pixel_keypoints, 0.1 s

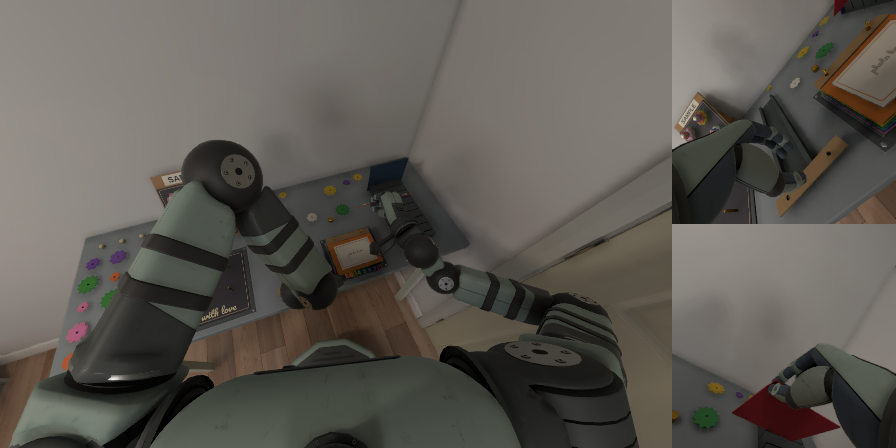R 103 -56 642, -38 -11 92, 0 -99 -12, 0, tips 13 34 104, 14 44 105, 6 38 53, -8 35 47. L -96 142 649, 1 53 85, 39 78 -49, 29, tips 12 -19 105, 20 -60 106, 5 -60 106, -9 -34 55. Base. Head -6 57. Camera 685, 0 -54 -84

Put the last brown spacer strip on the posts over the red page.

R559503497532490491532479486t501510496i502489495m500500500r500500500 L453561511464596509458573509t500500500i500500500m500500500 B500500500
